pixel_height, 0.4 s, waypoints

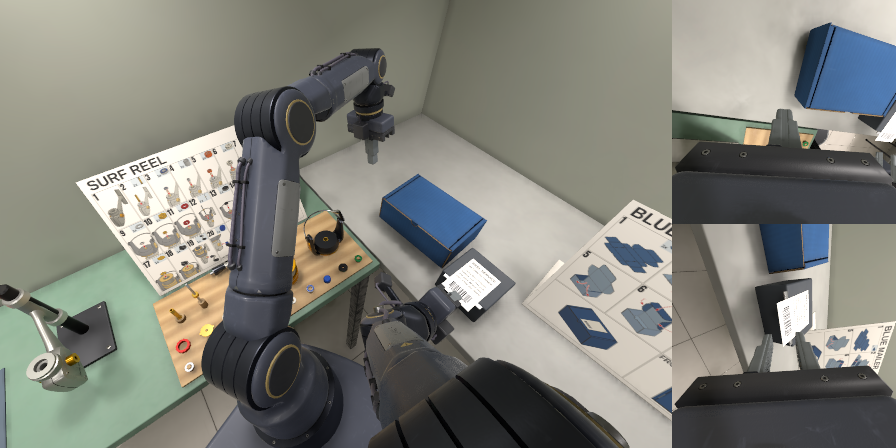R 227 563 236, 69 55 48, 46 -84 30, 30. L 97 501 609, 15 98 -14, 71 -21 -67, 0. Base. Head 33 52. Camera 668, 0 79 61, 100 0 0

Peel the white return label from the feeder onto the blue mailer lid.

R444301103500498497500 L372158167500500500500 B500500500
